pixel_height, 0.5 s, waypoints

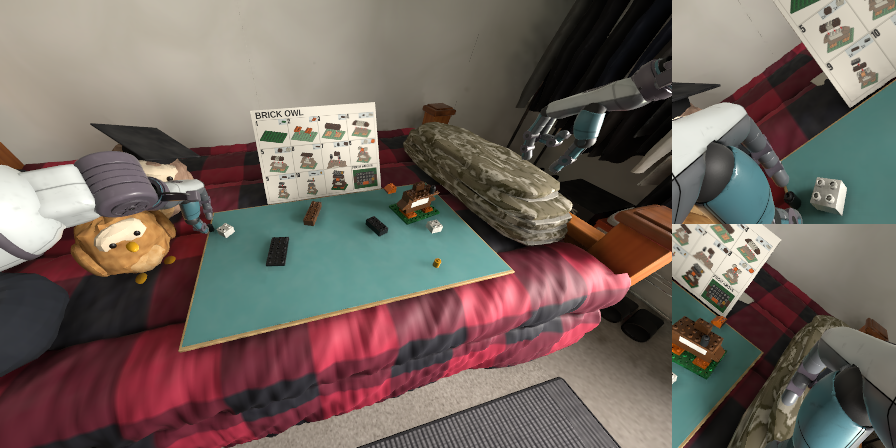R 481 239 488, 0 100 -1, -37 1 93, 27, tips 21 25 153, 22 91 155, 9 55 93. L -355 405 455, -2 99 12, 16 12 -98, 15, tips 21 -34 153, 23 -83 155, 9 -55 92. Camera 480, 0 68 74, 100 0 0

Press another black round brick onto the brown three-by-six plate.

R542157241500500500499t500500499i500500500m500500500 L206219063500502500500t500500500i500500500m500500500
